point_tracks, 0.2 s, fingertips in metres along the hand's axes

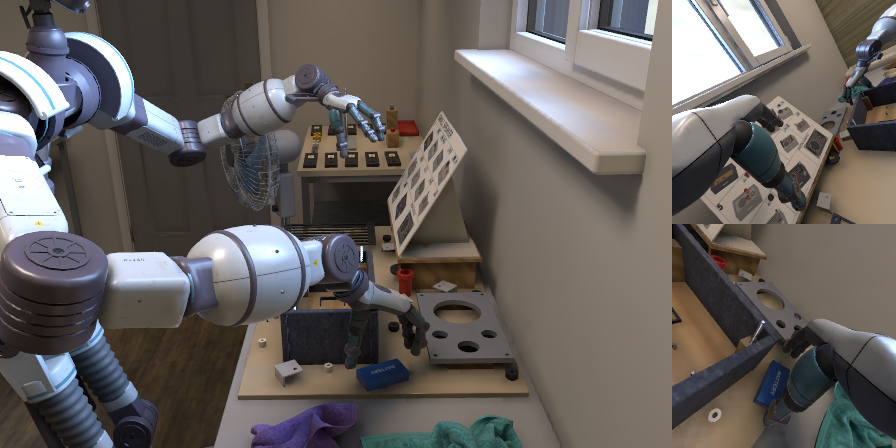R 88 239 1202, 2 93 36, 92 -16 36, 108, tips 22 -6 154, 33 122 154, 9 122 155. L 60 -212 1698, 34 94 -1, -56 21 80, 119, tips 21 14 152, 30 -130 154, 6 -130 154. Base. Camera 1588, -3 -93 -37
0: (381.8, 293.4, 1.159)
1: (350.6, 358.4, 1.179)
2: (411.4, 342.4, 1.225)
3 thumb: (0.022, -0.006, 0.154)
4 index: (0.033, 0.122, 0.154)
5 middle: (0.009, 0.122, 0.155)
10: (342.3, 100.8, 1.700)
11: (342.5, 151.1, 1.754)
12: (373.5, 134.8, 1.643)
13 thumb: (0.021, 0.014, 0.152)
14 index: (0.030, -0.130, 0.154)
15 middle: (0.006, -0.130, 0.154)
base: (0.000, 0.000, 0.000)

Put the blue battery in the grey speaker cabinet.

0: (381.8, 305.3, 1.167)
1: (350.9, 369.8, 1.187)
2: (411.4, 353.4, 1.233)
4 index: (0.033, 0.122, 0.155)
10: (342.5, 100.9, 1.700)
11: (342.7, 151.2, 1.754)
12: (373.7, 134.8, 1.643)
